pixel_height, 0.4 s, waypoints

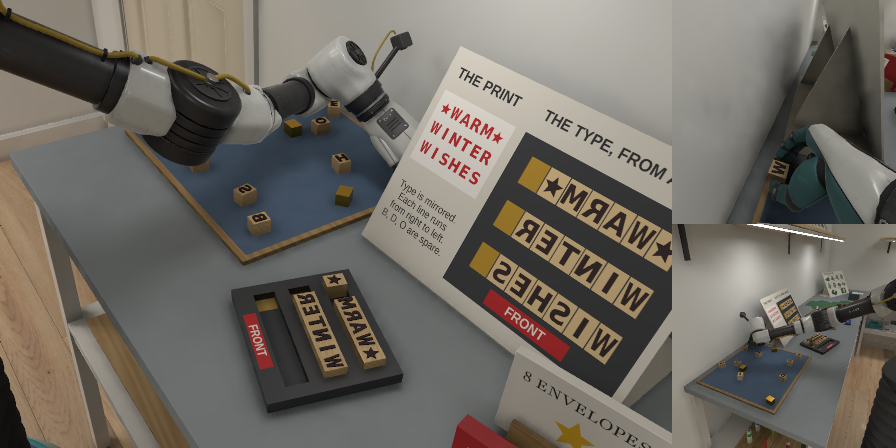R 185 605 961, 44 85 29, 54 0 -84, 32, tips 15 23 124, 24 70 125, 7 71 125, -10 40 66, -21 39 60. Base. Camera 635, 4 60 80, 100 -6 0

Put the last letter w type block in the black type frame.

R426168030500500500492t500504500i499496500m500495500r500499500l499500500 B500500500
